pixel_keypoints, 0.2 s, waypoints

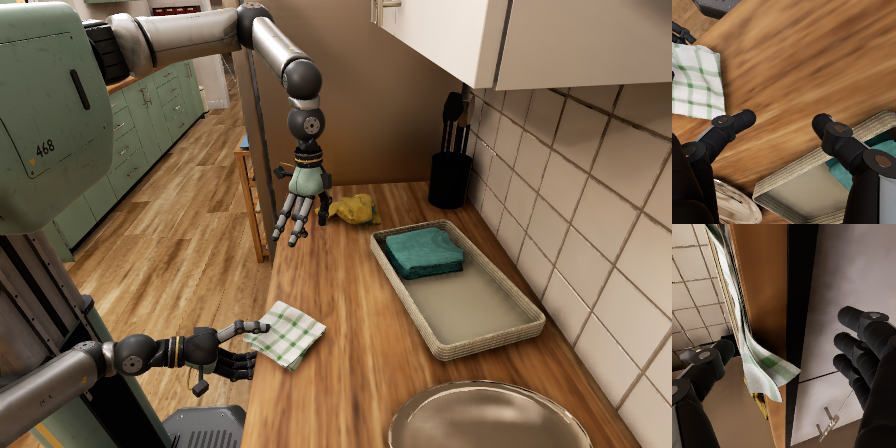R -167 263 772, 92 6 38, -24 85 46, 86, tips 0 -53 145, 23 52 146, 0 51 146, -23 52 146. L -53 3 831, 3 89 46, 57 -39 72, 48, tips 0 34 145, 23 -101 130, 0 -32 147, -23 -101 131. Base. Camera 1524, -4 -83 -55

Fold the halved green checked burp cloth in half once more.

R364683499426654504420697494t500507500i500488500m500488500r500488500 L473427500484493497468508503t500500500i500499499m500500500r500497497 B500500500
